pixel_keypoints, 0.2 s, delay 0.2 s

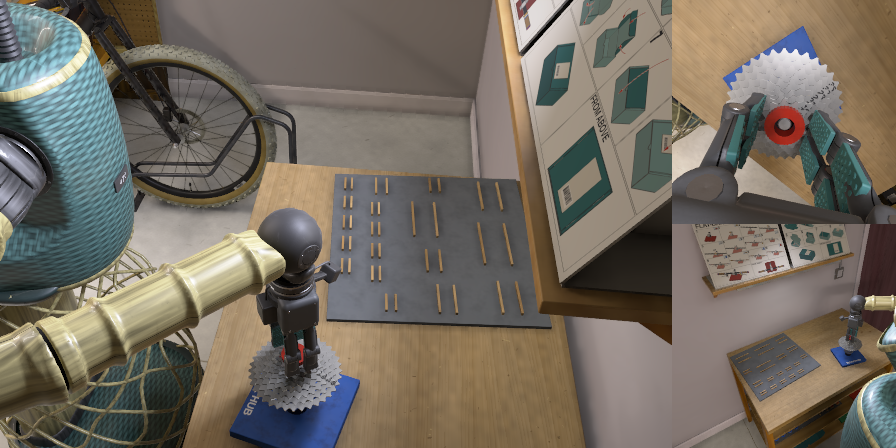R -65 192 1084, -1 74 67, 39 62 -67, 49. Camera 1044, 1 -74 -67

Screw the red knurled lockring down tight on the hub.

R455608499452667494463703505
